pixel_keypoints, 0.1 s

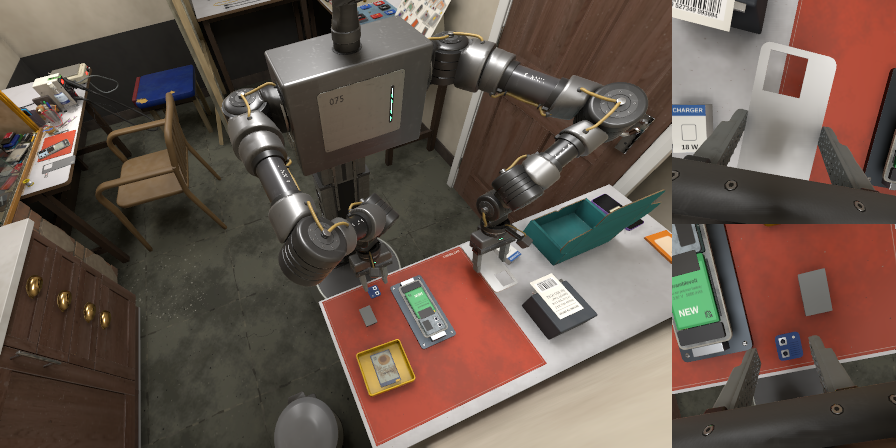R 116 175 928, 20 77 60, -93 35 -14, 52. L 445 111 901, 20 78 59, -93 34 -14, 75. Base. Camera 940, -9 -58 -81

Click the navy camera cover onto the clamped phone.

R532551528547585526527599526 L656508500639563501663548499 B500500500
